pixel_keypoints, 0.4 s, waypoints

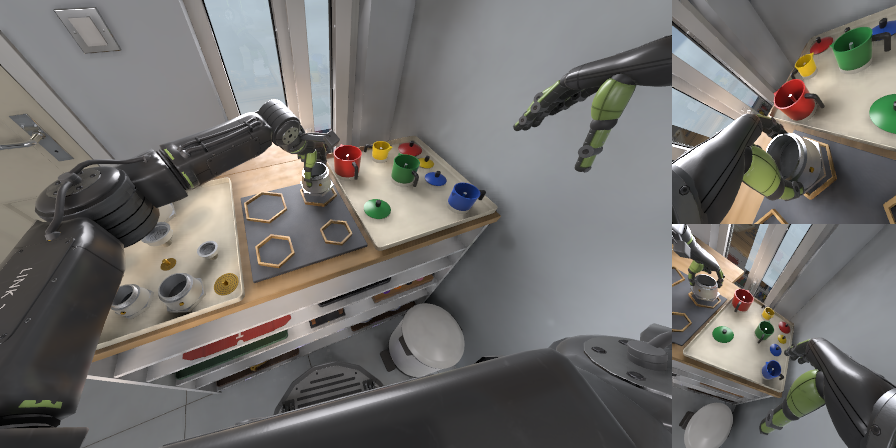R 334 -129 348, 0 64 77, -20 -75 62, 96, tips 15 -12 123, 21 106 124, 4 106 125, -13 107 122, -28 104 102. L -59 -146 642, 2 62 78, -32 75 -59, 72, tips 15 -3 124, 24 -90 125, 6 -90 125, -10 -42 56, -22 -42 51. Base. Camera 500, 0 -64 -77

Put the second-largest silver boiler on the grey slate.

R789231498745408499685349499 L476371519475440525485415510t501477499i499512500m500512499r500500500l501500500 B500500499
